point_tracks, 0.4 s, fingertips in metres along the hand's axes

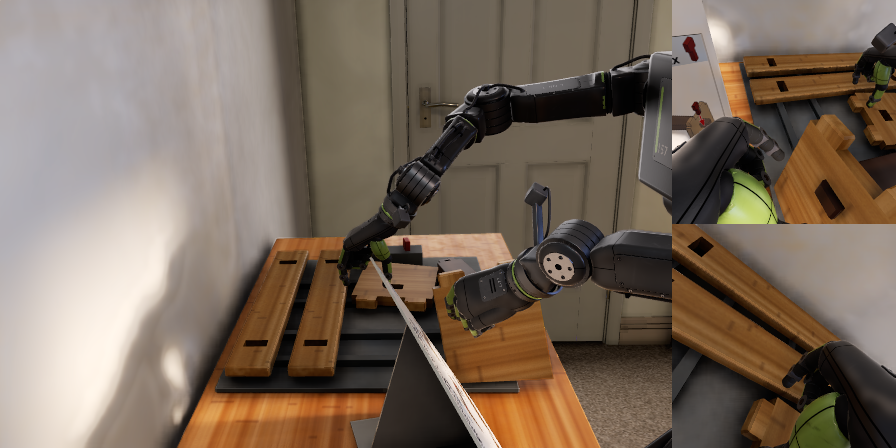R 57 110 1233, 7 92 39, -97 -2 23, 43, tips 15 6 125, 15 84 125, 6 43 74, -10 40 66, -21 39 60. L 218 128 944, 21 47 86, 98 -15 -16, 45, tips 15 -5 125, 15 -88 125, 6 -43 74, -10 -41 66, -21 -39 60. Base. Camera 599, -6 -94 -33
0: (361.0, 222.8, 1.186)
1: (380.2, 280.0, 1.226)
2: (348.6, 278.6, 1.240)
3 thumb: (0.015, 0.006, 0.125)
4 index: (0.015, 0.084, 0.125)
5 middle: (0.006, 0.043, 0.074)
6 ring: (-0.010, 0.040, 0.066)
7 little: (-0.021, 0.039, 0.060)
10: (480.4, 277.2, 0.841)
11: (503.8, 306.0, 0.939)
12: (459.3, 311.5, 0.949)
13 thumb: (0.015, -0.005, 0.125)
14 index: (0.015, -0.088, 0.125)
15 middle: (0.006, -0.043, 0.074)
16 ring: (-0.010, -0.041, 0.066)
17 little: (-0.021, -0.039, 0.060)
base: (0.000, 0.000, 0.000)

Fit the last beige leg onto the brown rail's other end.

0: (362.0, 226.4, 1.189)
1: (379.4, 283.4, 1.229)
2: (351.3, 282.1, 1.242)
3 thumb: (0.015, 0.010, 0.125)
4 index: (0.015, 0.080, 0.125)
5 middle: (0.006, 0.044, 0.075)
6 ring: (-0.009, 0.040, 0.066)
7 little: (-0.021, 0.039, 0.059)
10: (480.5, 277.2, 0.841)
11: (503.9, 305.9, 0.939)
12: (459.6, 311.4, 0.949)
13 thumb: (0.015, -0.006, 0.124)
17 little: (-0.021, -0.039, 0.059)
